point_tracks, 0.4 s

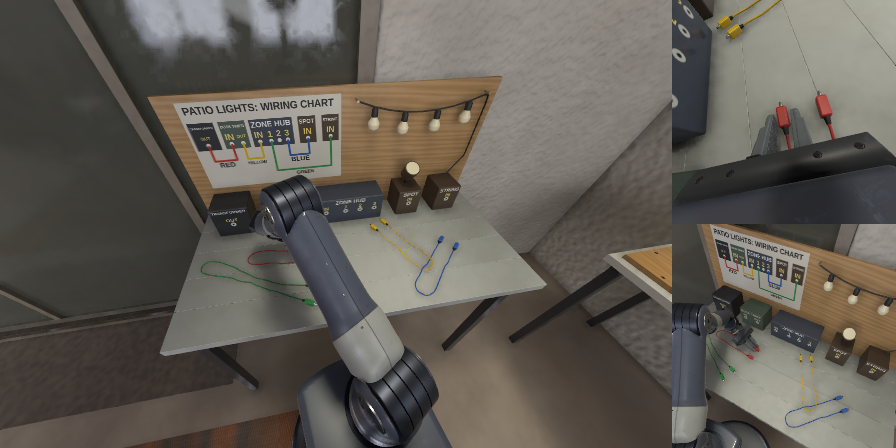R -70 84 837, 73 40 55, 16 69 -71, 22. Camera 660, -1 -71 -70
0: (289.0, 233.6, 0.770)
1: (315.7, 241.4, 0.851)
2: (316.8, 249.9, 0.822)

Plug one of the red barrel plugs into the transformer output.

0: (288.4, 232.5, 0.766)
1: (315.5, 242.5, 0.840)
2: (316.0, 246.6, 0.826)
